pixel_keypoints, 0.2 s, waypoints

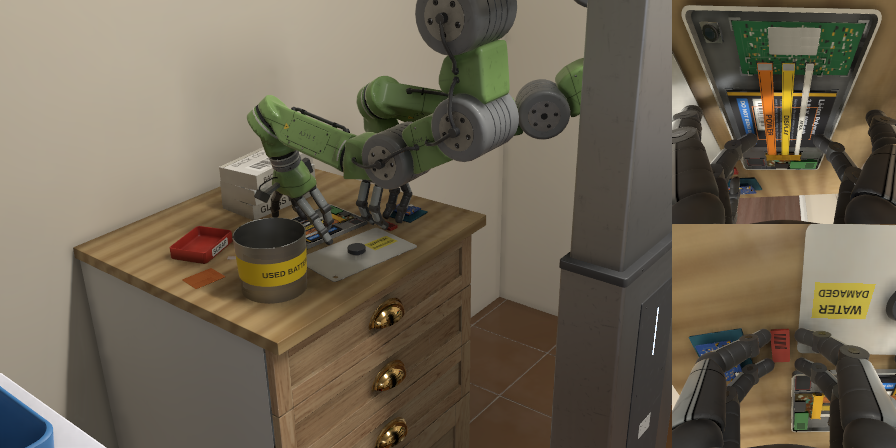R 102 -13 1729, 6 91 41, -75 31 -58, 24, tips 19 -21 147, 18 19 147, -18 20 146, -18 -19 147. L -58 -1 1736, 26 79 56, -64 -30 71, 126, tips 19 90 138, 18 -90 139, -18 -38 147, -18 43 148. Base. Camera 1628, -6 -91 -41

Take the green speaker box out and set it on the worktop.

R545403499553480498540488500t500501500i500500500m500500500r500501499 L458441506452497504495528504i500500500m500508502r500501501 B500500500
